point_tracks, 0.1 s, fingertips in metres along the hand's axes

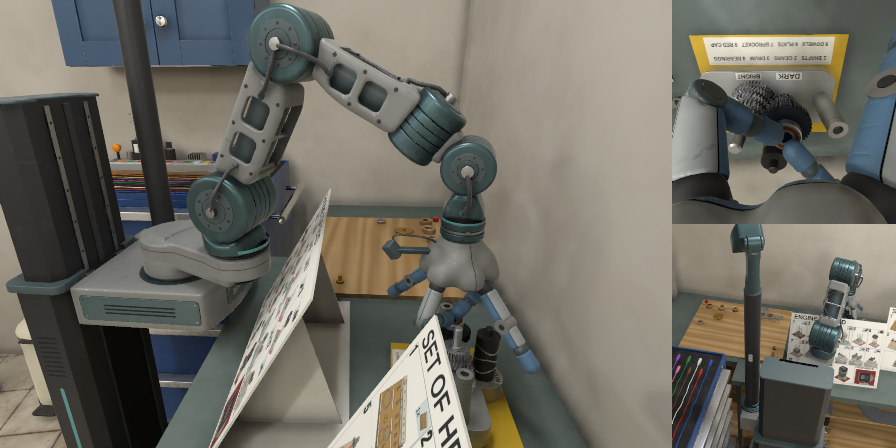R 179 165 629, 1 93 36, 78 -23 58, 7, tips 0 -14 123, 124 0 138, 0 12 121, -123 0 139. Base. Camera 1292, 0 -93 -36
0: (457.8, 259.8, 0.586)
1: (445.0, 333.1, 0.621)
2: (455.8, 326.4, 0.636)
3 thumb: (0.000, -0.014, 0.123)
4 index: (0.124, 0.000, 0.138)
5 middle: (0.000, 0.012, 0.121)
6 ring: (-0.123, 0.000, 0.139)
base: (0.000, 0.000, 0.000)

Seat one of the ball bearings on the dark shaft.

0: (457.2, 269.5, 0.592)
1: (441.3, 343.0, 0.624)
2: (457.1, 333.0, 0.647)
3 thumb: (0.000, -0.020, 0.131)
5 middle: (0.000, 0.020, 0.131)
6 ring: (-0.124, 0.000, 0.138)
